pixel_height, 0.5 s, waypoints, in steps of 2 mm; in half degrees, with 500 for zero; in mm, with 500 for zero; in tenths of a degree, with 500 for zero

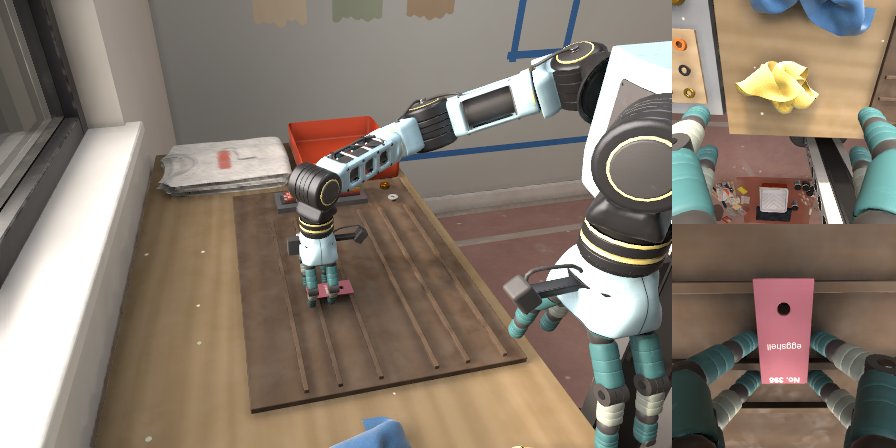R -39 607 724, 0 100 0, 21 0 -98, 39, tips 19 -27 131, 19 28 131, -19 28 131, -19 -28 131. L 216 363 312, 0 100 0, -25 0 97, 112, tips 19 66 131, 19 -66 131, -19 -66 131, -19 66 131. Base. Camera 1434, -1 54 84, 100 1 0

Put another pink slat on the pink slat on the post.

R318282422500499500482t500507499i500490498m500490498r500510498 L574371536 B500500500
